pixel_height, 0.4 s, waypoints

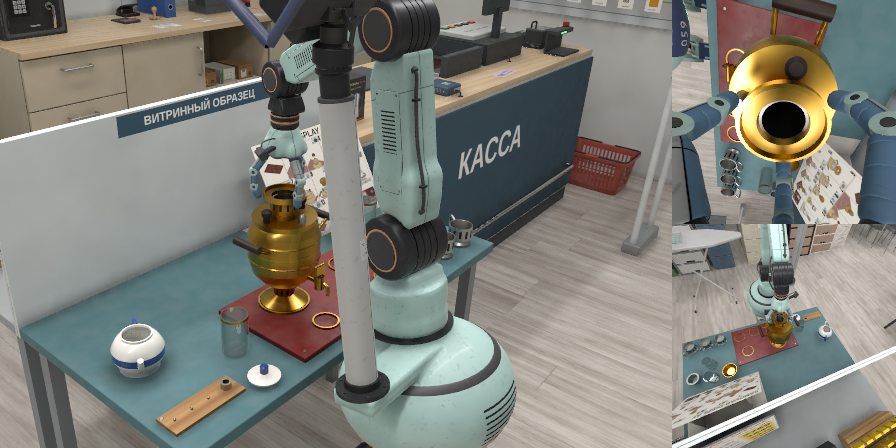R -92 599 1361, -1 100 -1, -53 0 85, 95, tips 0 -57 147, 49 27 147, -48 26 147. Base. Camera 879, 2 44 90, 100 -3 0

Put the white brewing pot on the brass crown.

R283185295500500500508t500497500i503503500m495503500 B500500500
